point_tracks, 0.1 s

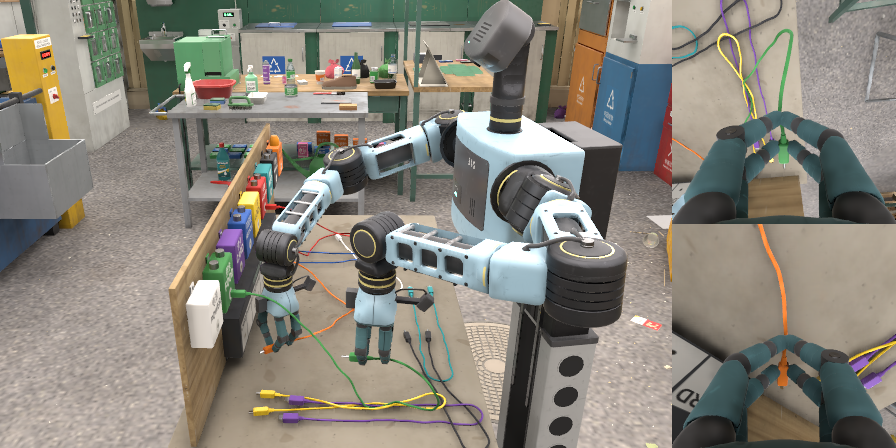R -119 250 1287, -1 92 39, 63 31 -71, 0, tips 19 -3 131, 19 6 132, -19 10 131, -19 -12 130. L 65 221 1014, 0 91 41, -17 40 -90, 0, tips 18 2 130, 19 -7 131, -19 -11 131, -19 10 131. Base. Camera 1657, -1 -92 -40
0: (277.6, 290.9, 1.240)
1: (276.6, 338.0, 1.294)
2: (281.9, 342.2, 1.280)
3: (0.019, -0.003, 0.131)
4: (0.019, 0.006, 0.132)
5: (-0.019, 0.010, 0.131)
6: (-0.019, -0.012, 0.130)
10: (375.6, 292.5, 0.965)
11: (372.7, 357.6, 1.005)
12: (374.1, 350.5, 1.023)
13: (0.018, 0.002, 0.130)
14: (0.019, -0.007, 0.131)
15: (-0.019, -0.011, 0.131)
16: (-0.019, 0.010, 0.131)
base: (0.000, 0.000, 0.000)

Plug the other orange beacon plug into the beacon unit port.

0: (277.5, 265.6, 1.234)
1: (276.7, 313.9, 1.288)
2: (281.7, 317.9, 1.274)
3: (0.019, 0.034, 0.099)
4: (0.019, -0.042, 0.078)
5: (-0.019, -0.037, 0.082)
6: (-0.019, 0.035, 0.084)
10: (375.6, 292.3, 0.965)
11: (372.7, 357.5, 1.005)
12: (374.1, 350.4, 1.023)
13: (0.019, -0.033, 0.100)
14: (0.019, 0.041, 0.079)
15: (-0.019, 0.037, 0.082)
16: (-0.019, -0.037, 0.082)
